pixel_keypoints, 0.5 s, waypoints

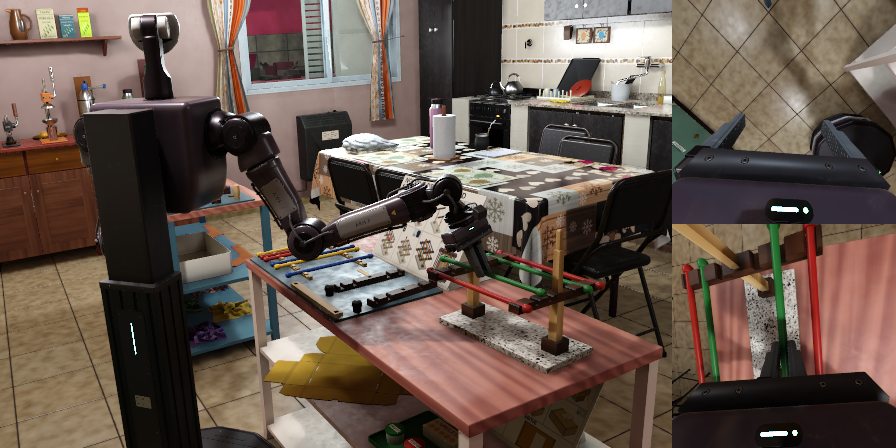R 345 109 1500, 41 91 10, -80 41 -44, 11. L -728 98 2207, 2 91 41, 94 13 -32, 110. Base. Camera 725, -5 -96 -27

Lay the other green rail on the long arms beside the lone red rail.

R624512503647577502641583505 L285494500306545500275537500
